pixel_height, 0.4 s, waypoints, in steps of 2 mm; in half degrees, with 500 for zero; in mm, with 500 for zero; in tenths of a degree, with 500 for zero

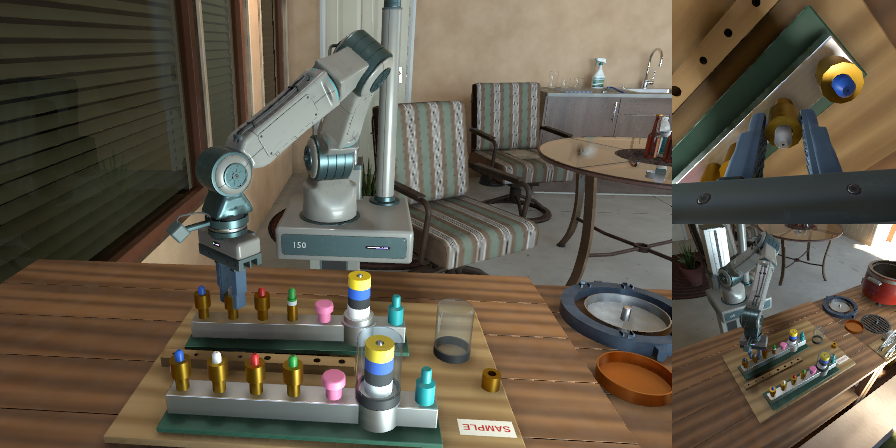R -176 415 762, 0 100 0, -74 0 67, 26. Base. Camera 1308, 0 34 94, 100 0 0

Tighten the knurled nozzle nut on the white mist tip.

R232296446500500500512 B500500500
